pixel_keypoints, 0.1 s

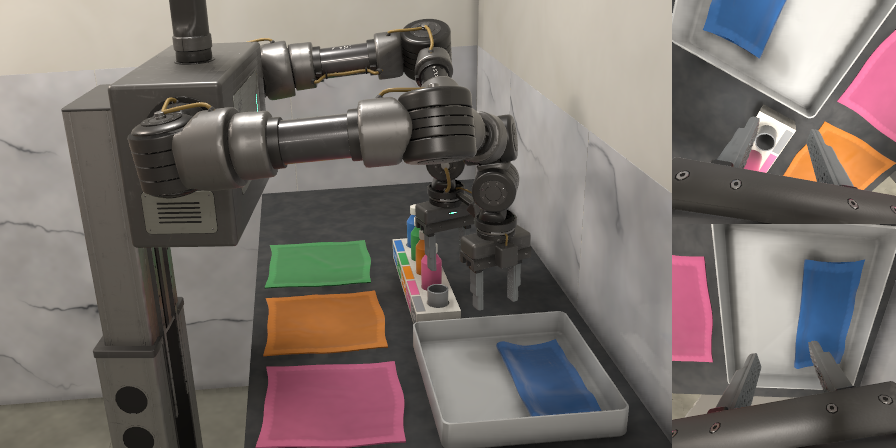R 278 128 1403, 7 92 38, 93 -20 30, 58. L 216 69 1557, 8 92 38, -93 20 -30, 58. Base. Camera 855, -5 -92 -38

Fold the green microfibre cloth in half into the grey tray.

R657509503635610502675594505 L607462502588554501626541503 B500500500
